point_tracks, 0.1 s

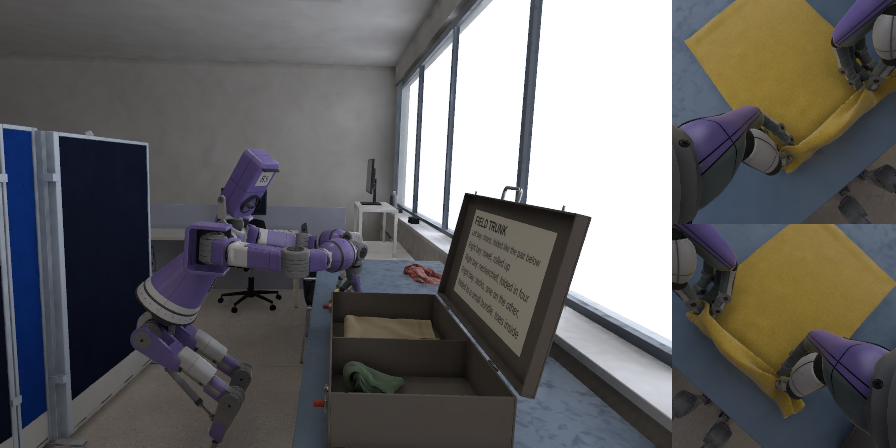R 11 301 1701, -69 72 8, 71 65 28, 0, tips 17 44 123, 20 60 126, 3 55 125, -13 51 122. L 7 280 1873, -69 72 7, -72 -69 7, 0, tips 17 -46 122, 31 -56 125, 4 -56 125, -12 -51 122. Base. Camera 543, 3 -99 -12
0: (359.6, 279.3, 1.692)
1: (336.1, 300.0, 1.699)
2: (339.8, 303.1, 1.704)
3: (0.017, 0.044, 0.123)
4: (0.020, 0.060, 0.126)
5: (0.003, 0.055, 0.125)
6: (-0.013, 0.051, 0.122)
10: (356.4, 269.0, 1.864)
11: (335.0, 287.7, 1.873)
12: (338.4, 291.0, 1.872)
13: (0.017, -0.046, 0.122)
14: (0.031, -0.056, 0.125)
15: (0.004, -0.056, 0.125)
16: (-0.012, -0.051, 0.122)
base: (0.000, 0.000, 0.000)

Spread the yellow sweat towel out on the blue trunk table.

0: (361.2, 279.7, 1.692)
1: (337.6, 300.4, 1.698)
2: (341.3, 303.5, 1.704)
3: (0.020, 0.075, 0.105)
4: (0.020, 0.034, 0.115)
5: (0.004, 0.045, 0.120)
10: (357.8, 269.3, 1.864)
11: (336.4, 287.9, 1.874)
12: (339.8, 291.3, 1.872)
13: (0.021, -0.075, 0.105)
14: (0.020, -0.037, 0.116)
15: (0.005, -0.046, 0.120)
